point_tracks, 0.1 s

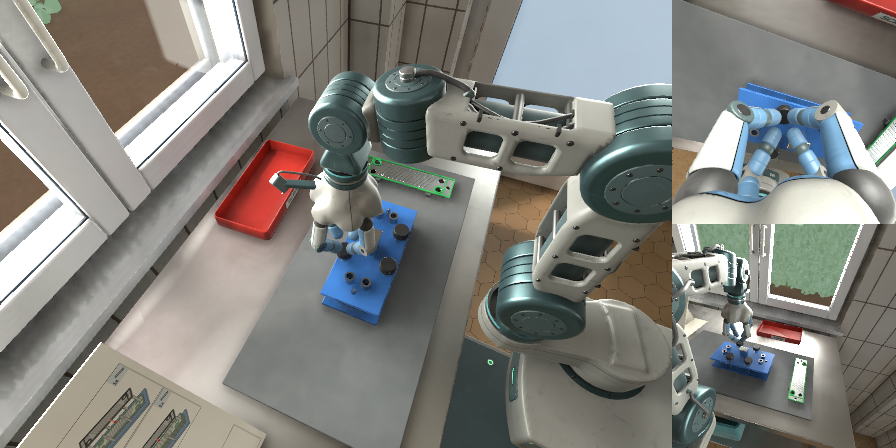R 16 27 629, 2 59 81, 78 -52 36, 19, tips 0 -18 156, 20 0 156, 0 19 156, -18 0 156. Base. Camera 1570, -2 -58 -81
0: (344.5, 192.9, 0.532)
1: (335.4, 244.4, 0.622)
2: (352.6, 232.5, 0.636)
3: (0.000, -0.018, 0.156)
4: (0.020, 0.000, 0.156)
5: (0.000, 0.019, 0.156)
6: (-0.018, 0.000, 0.156)
base: (0.000, 0.000, 0.000)

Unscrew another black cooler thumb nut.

0: (344.5, 194.4, 0.534)
1: (337.1, 241.0, 0.630)
2: (351.0, 237.8, 0.633)
3: (0.000, -0.011, 0.153)
4: (0.007, 0.000, 0.151)
5: (0.000, 0.007, 0.151)
6: (-0.006, 0.000, 0.150)
